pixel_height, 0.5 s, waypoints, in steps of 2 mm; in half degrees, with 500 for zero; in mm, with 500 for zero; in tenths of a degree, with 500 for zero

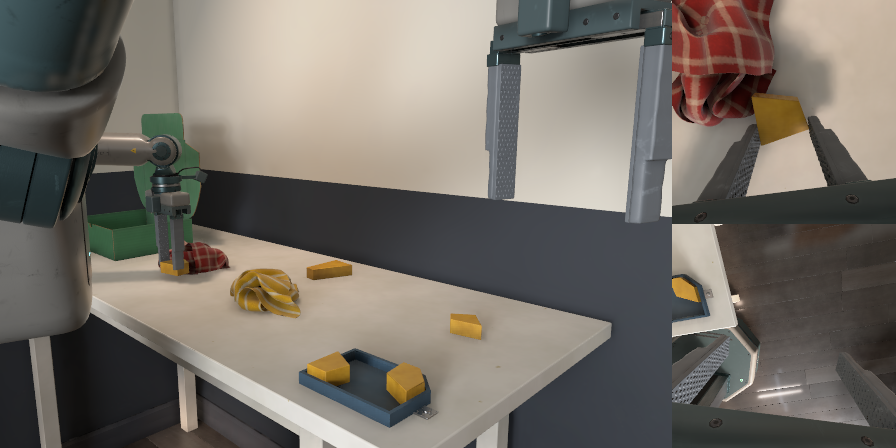R 184 60 449, 0 100 0, 46 0 -89, 128. L -388 320 1262, 0 100 0, 69 0 -72, 58. Base. Camera 1164, 0 18 98, 100 1 0

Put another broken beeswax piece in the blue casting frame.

R562194552500500500500 L195232463500574500494 B500500500
